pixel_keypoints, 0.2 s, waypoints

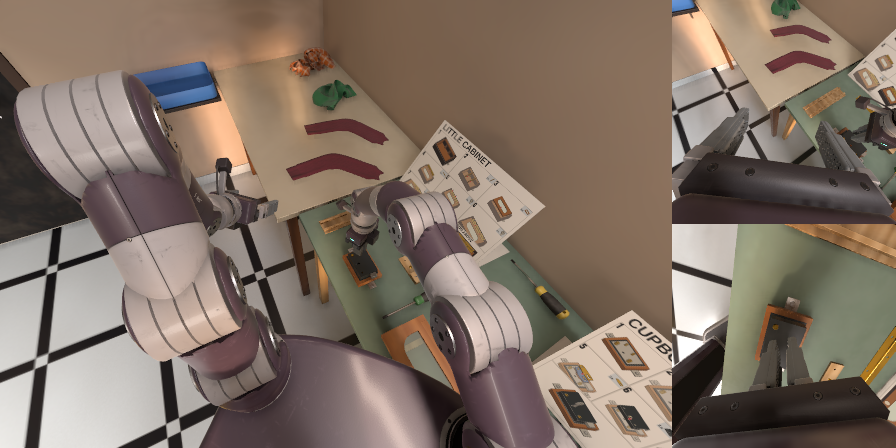R 74 75 903, 0 59 81, 61 -64 47, 13. L -201 -57 724, 17 -20 96, 96 25 -12, 94. Base. Camera 862, 0 -59 -81

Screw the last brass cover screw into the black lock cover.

R535502499530543497531529501 L392475500439473500397456500 B500500500
